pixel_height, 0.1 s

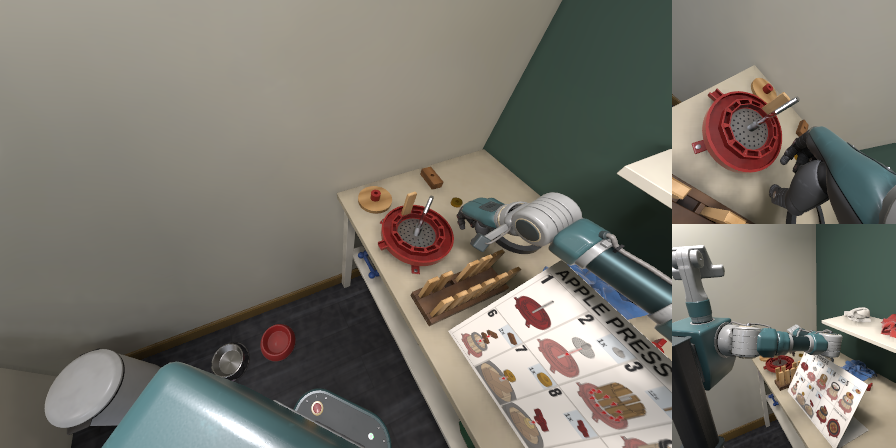R 334 538 378, 19 98 9, -37 -1 93, 18, tips 15 24 124, 15 70 126, 7 44 74, -10 41 66, -21 39 59. Base. Camera 693, 0 80 60, 100 0 0

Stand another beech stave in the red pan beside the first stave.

R475249145501500495500t500500500i500500500m500500500r500500500l500500499
